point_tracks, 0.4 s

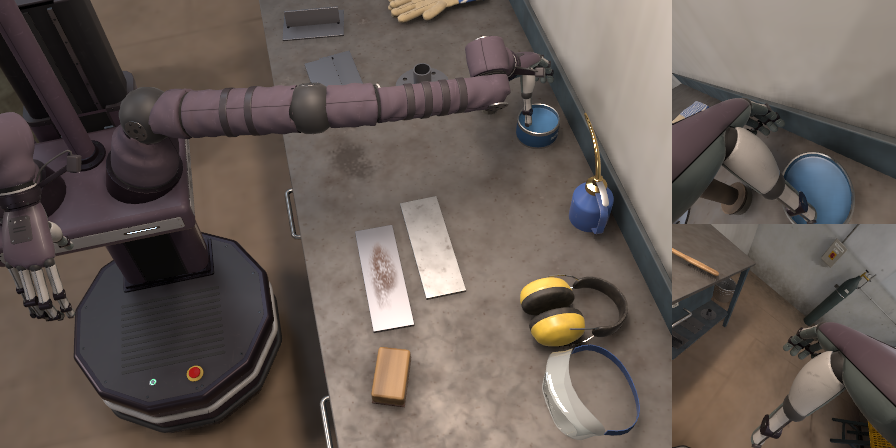R -442 87 1275, 11 58 81, 17 79 -59, 114, tips 15 -24 137, 21 109 141, 4 109 141, -13 110 136, -28 111 118. L 445 -274 1713, 41 61 68, -43 79 -44, 114, tips 15 24 137, 21 -109 141, 4 -109 140, -13 -110 136, -28 -111 118. Camera 2213, -11 -58 -81
0: (34.6, 234.7, 1.179)
1: (67.0, 243.3, 1.315)
2: (64.1, 311.2, 1.236)
3: (0.015, -0.024, 0.137)
4: (0.021, 0.109, 0.141)
5: (0.004, 0.109, 0.141)
6: (-0.013, 0.110, 0.136)
7: (-0.028, 0.111, 0.118)
10: (523.7, 57.7, 1.632)
11: (527.1, 120.7, 1.684)
12: (546.5, 77.1, 1.743)
13: (0.015, 0.024, 0.137)
14: (0.021, -0.109, 0.141)
15: (0.004, -0.109, 0.140)
16: (-0.013, -0.110, 0.136)
17: (-0.028, -0.111, 0.118)

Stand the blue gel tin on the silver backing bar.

0: (34.9, 234.9, 1.179)
1: (67.1, 243.5, 1.315)
2: (64.2, 311.4, 1.236)
10: (525.9, 66.1, 1.590)
11: (529.1, 130.5, 1.643)
12: (549.1, 85.5, 1.701)
13: (0.015, 0.025, 0.138)
